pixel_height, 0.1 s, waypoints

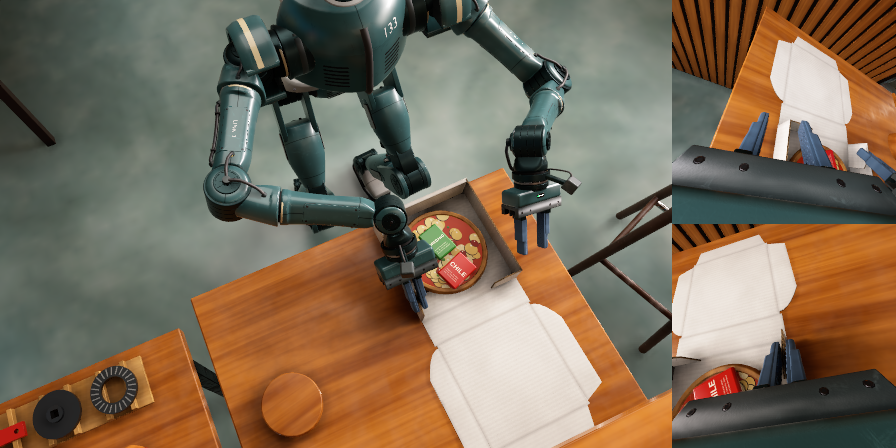R 127 1141 292, 30 71 -64, -91 2 -41, 8. L 354 1094 398, 10 64 -76, -88 -30 -37, 42. Base. Camera 1189, -3 92 38, 100 3 0

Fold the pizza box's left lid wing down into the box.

R418303049499500499498 L551246085491500543507 B499500500
